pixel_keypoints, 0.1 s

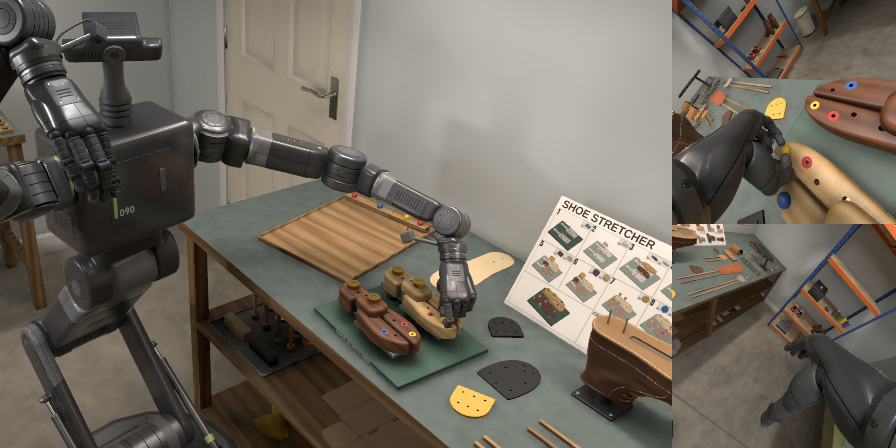R -345 -66 1021, -5 88 47, 74 35 -58, 96, tips 15 -12 123, 21 106 124, 4 106 125, -13 107 122, -28 104 102. L 242 218 1628, -5 89 46, -7 -46 88, 6, tips 18 -32 106, 18 -60 108, 6 -45 63, -10 -43 56, -22 -42 51. Base. Camera 1022, 6 -88 -47

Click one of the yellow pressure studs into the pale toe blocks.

R246305499233410499278450499 L613579501605644500606651504t501483492i503518491m500500500r500500500l500500500 B500500500
